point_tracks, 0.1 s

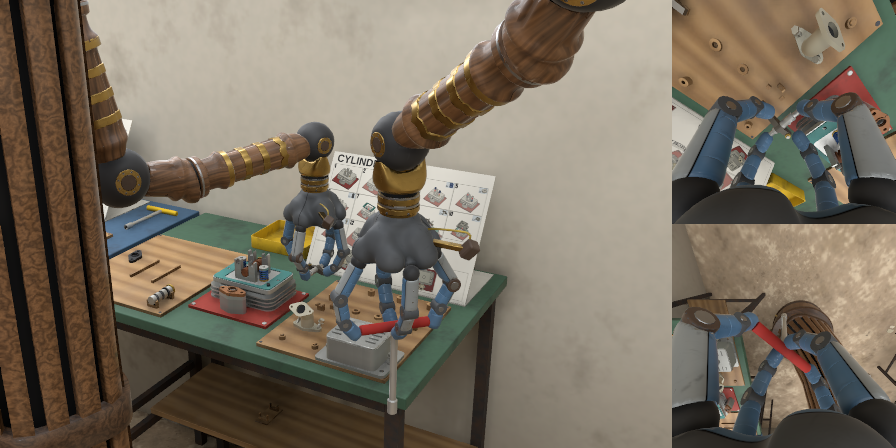R 88 150 1180, 0 93 36, -96 10 -26, 103, tips 0 -61 178, 14 0 178, 0 61 178, -13 0 178. L -46 93 1731, -1 93 36, -49 31 -82, 58, tips 0 38 178, 31 0 176, 0 -39 178, -31 0 176. Base. Camera 807, 0 -93 -36
0: (396.0, 249.2, 1.137)
1: (431.8, 317.7, 1.196)
2: (354.4, 328.6, 1.164)
3: (0.000, -0.061, 0.178)
4: (0.014, 0.000, 0.178)
5: (0.000, 0.061, 0.178)
6: (-0.013, 0.000, 0.178)
10: (313.8, 214.3, 1.689)
11: (304.7, 272.0, 1.700)
12: (322.7, 259.5, 1.763)
13: (0.000, 0.038, 0.178)
14: (0.031, 0.000, 0.176)
15: (0.000, -0.039, 0.178)
16: (-0.031, 0.000, 0.176)
base: (0.000, 0.000, 0.000)

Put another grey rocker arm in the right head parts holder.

0: (396.1, 249.0, 1.136)
1: (427.4, 318.1, 1.194)
2: (359.2, 327.7, 1.166)
3: (0.001, -0.031, 0.169)
4: (-0.020, 0.000, 0.152)
5: (0.001, 0.020, 0.164)
6: (0.020, 0.000, 0.154)
10: (322.4, 224.9, 1.690)
11: (315.4, 281.2, 1.709)
12: (329.7, 270.5, 1.760)
13: (0.000, 0.033, 0.176)
15: (0.000, -0.031, 0.176)
16: (-0.032, 0.000, 0.176)
